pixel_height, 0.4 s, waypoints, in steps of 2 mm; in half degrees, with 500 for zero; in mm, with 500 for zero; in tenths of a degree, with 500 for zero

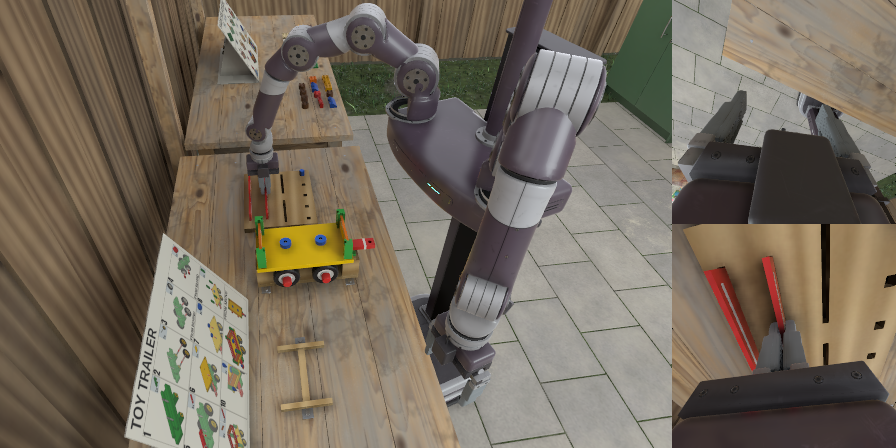R -201 894 1097, 0 100 0, 99 0 15, 7. L 219 712 379, 0 100 0, -41 0 91, 94. Base. Camera 1693, 2 69 72, 100 -3 0

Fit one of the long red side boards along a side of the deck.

R264187402500500500493 L449371491500500500501 B500500500
